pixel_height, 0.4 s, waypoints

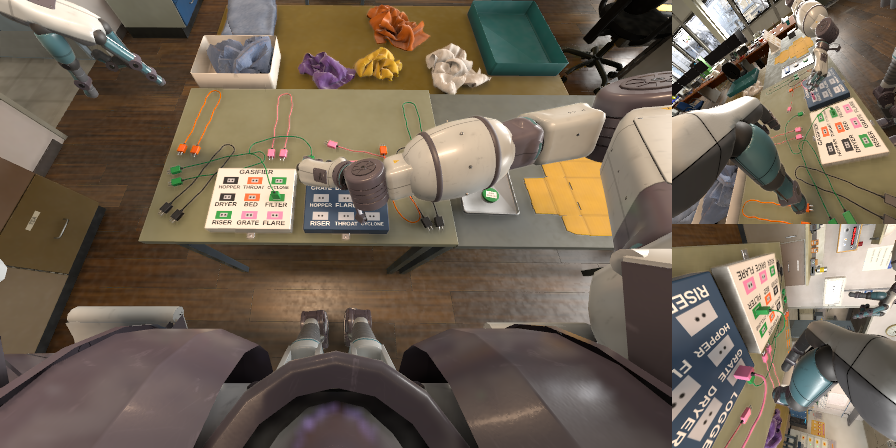R -49 553 407, 1 62 79, -100 -2 3, 18, tips 21 31 153, 23 84 155, 9 55 82. L -468 347 468, 0 100 0, -97 0 -26, 85, tips 22 14 152, 22 -129 153, 8 -54 93. Base. Head 0 69. Camera 697, 0 93 36, 100 0 0

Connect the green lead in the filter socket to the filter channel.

R318146178499500499501t500500500i500501500m499501509 L123083348500499500499t500500500i501500500m500501500 B500500500
